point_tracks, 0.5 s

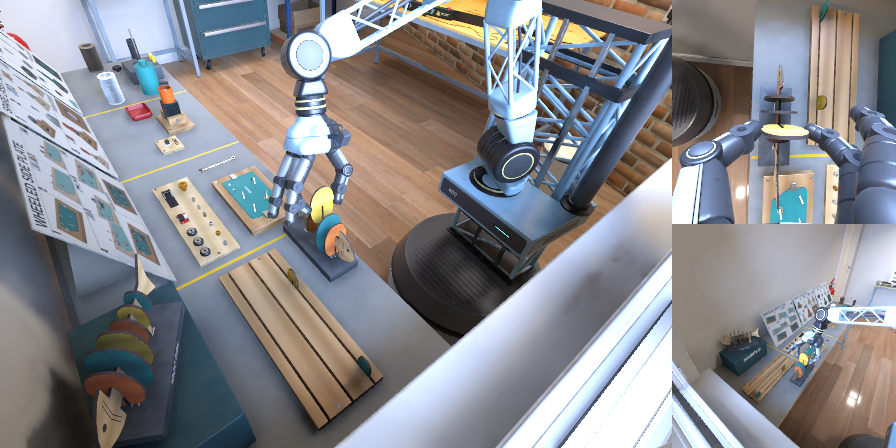R -31 -51 781, 9 92 39, -79 30 -53, 55, tips 0 -41 176, 30 94 176, 0 37 177, -30 99 175. Camera 1439, 2 -71 -71
0: (313.7, 142.1, 0.735)
1: (334.1, 194.4, 0.801)
2: (305.4, 203.9, 0.761)
3: (0.000, -0.041, 0.176)
4: (0.030, 0.094, 0.176)
5: (0.000, 0.037, 0.177)
6: (-0.030, 0.099, 0.175)

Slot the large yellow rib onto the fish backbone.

0: (313.7, 147.6, 0.744)
1: (331.3, 199.8, 0.806)
2: (308.4, 207.5, 0.774)
3: (0.000, -0.020, 0.171)
5: (0.000, 0.008, 0.169)
